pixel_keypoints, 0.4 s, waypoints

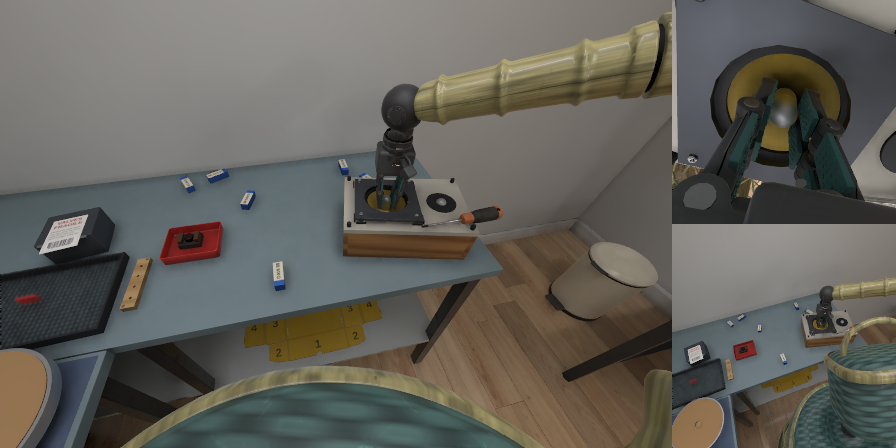R 133 -69 692, 0 70 72, 100 2 -2, 23. Base. Head 3 46. Camera 569, 0 -70 -72

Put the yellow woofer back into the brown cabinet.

R557398493531458495569460492 B500500500
